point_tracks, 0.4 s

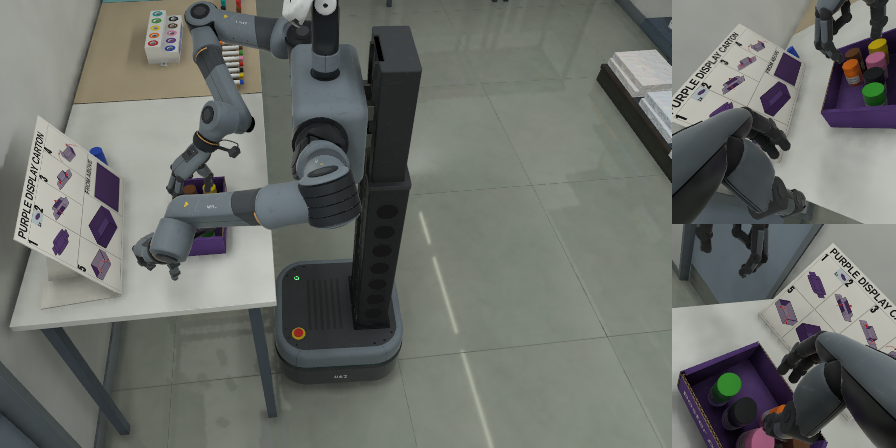R -366 -81 1444, -2 65 76, -86 38 -34, 50, tips 16 13 123, 27 80 125, 6 80 124, -13 40 63. L -393 97 1274, -3 64 76, 77 50 -39, 52, tips 16 -12 124, 27 -81 125, 6 -81 124, -13 -40 66. Base. Camera 1989, 2 -65 -76
0: (185.1, 157.6, 1.353)
1: (206.5, 186.9, 1.456)
2: (180.8, 196.7, 1.432)
3: (0.016, 0.013, 0.123)
4: (0.027, 0.080, 0.125)
5: (0.006, 0.080, 0.124)
6: (-0.013, 0.040, 0.063)
10: (151.7, 232.5, 1.183)
11: (173.6, 274.0, 1.260)
12: (153.0, 257.3, 1.288)
13: (0.016, -0.012, 0.124)
14: (0.027, -0.081, 0.125)
15: (0.006, -0.081, 0.124)
16: (-0.013, -0.040, 0.066)
base: (0.000, 0.000, 0.000)

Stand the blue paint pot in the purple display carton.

0: (178.2, 141.3, 1.391)
1: (199.2, 170.2, 1.497)
2: (174.4, 180.6, 1.470)
4: (0.027, 0.081, 0.125)
5: (0.006, 0.081, 0.124)
6: (-0.013, 0.040, 0.066)
10: (151.7, 231.9, 1.183)
11: (173.6, 273.5, 1.261)
12: (153.0, 256.9, 1.289)
13: (0.017, -0.012, 0.124)
base: (0.000, 0.000, -0.001)
